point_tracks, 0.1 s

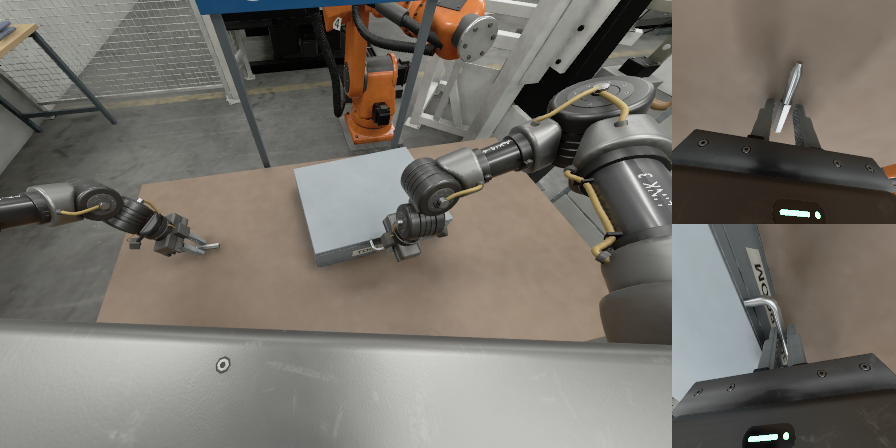R 153 64 650, -6 35 94, 27 91 -32, 10. L -432 73 729, 34 45 83, -16 -84 52, 27. Base. Head 2 58. Camera 1492, 0 -53 -85
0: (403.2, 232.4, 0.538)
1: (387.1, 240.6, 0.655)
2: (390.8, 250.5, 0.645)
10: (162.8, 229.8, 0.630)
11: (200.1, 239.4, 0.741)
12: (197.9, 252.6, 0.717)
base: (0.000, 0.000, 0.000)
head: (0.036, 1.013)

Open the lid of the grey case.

0: (403.8, 231.2, 0.531)
1: (387.8, 240.1, 0.647)
2: (391.0, 249.2, 0.639)
10: (159.1, 228.2, 0.621)
11: (197.4, 238.2, 0.732)
12: (195.1, 251.5, 0.707)
head: (0.038, 1.013)
